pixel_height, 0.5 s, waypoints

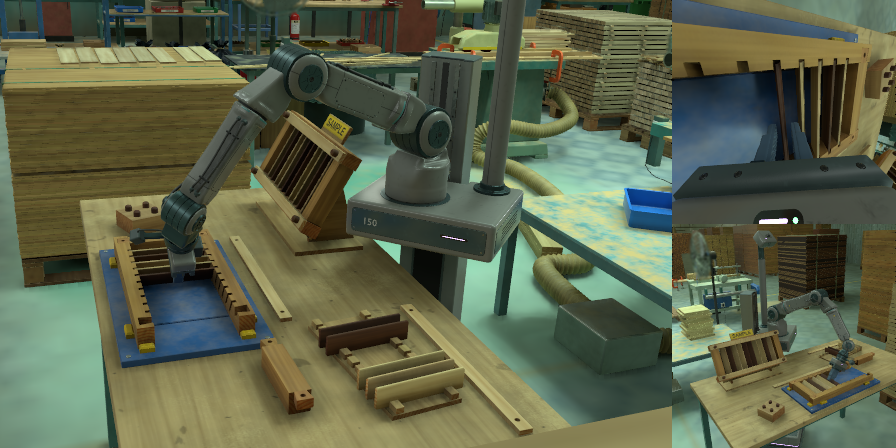R -314 700 1531, -19 82 54, -28 -58 77, 20. Base. Camera 754, 1 35 94, 100 -4 0

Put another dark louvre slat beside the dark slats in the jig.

R197261101492499498500 B500500500
